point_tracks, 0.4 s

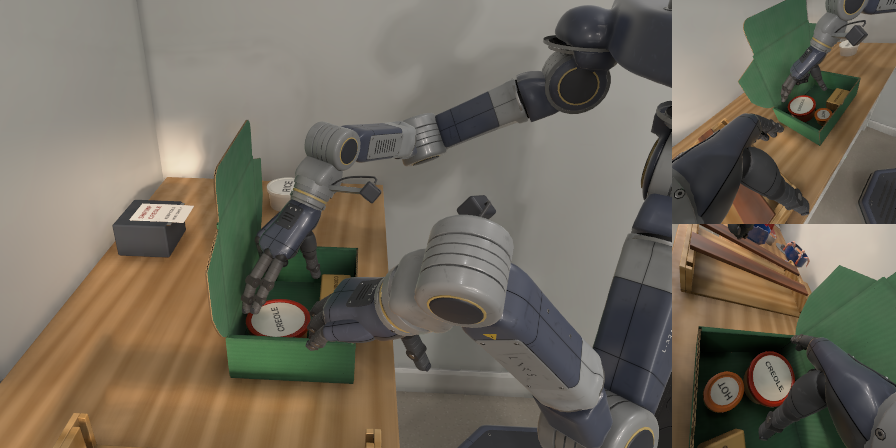R -73 103 859, -2 87 48, -65 35 -67, 96, tips 15 -13 123, 24 130 110, 4 130 119, -9 33 68, -19 34 61. L 45 136 618, 17 68 71, 84 27 -46, 96, tips 15 12 123, 21 -106 124, 4 -106 125, -13 -107 122, -28 -104 102. Base. Camera 608, 2 -88 -48
0: (288.3, 221.4, 0.801)
1: (314.3, 271.8, 0.898)
2: (263.1, 303.2, 0.820)
3: (0.015, -0.013, 0.123)
4: (0.024, 0.130, 0.110)
5: (0.004, 0.130, 0.119)
6: (-0.009, 0.033, 0.068)
7: (-0.019, 0.034, 0.061)
10: (360.4, 277.6, 0.533)
11: (420.2, 360.4, 0.592)
12: (332.1, 322.7, 0.645)
13: (0.015, 0.012, 0.123)
14: (0.021, -0.106, 0.124)
15: (0.004, -0.106, 0.125)
16: (-0.013, -0.107, 0.122)
17: (-0.028, -0.104, 0.102)
base: (0.000, 0.000, 0.000)

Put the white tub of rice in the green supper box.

0: (298.9, 184.7, 0.873)
1: (323.9, 235.4, 0.968)
2: (274.9, 260.1, 0.895)
3: (0.015, -0.011, 0.124)
5: (0.004, 0.130, 0.120)
6: (-0.009, 0.033, 0.067)
7: (-0.019, 0.034, 0.062)
10: (360.2, 276.7, 0.534)
11: (420.1, 359.6, 0.592)
12: (332.1, 322.1, 0.646)
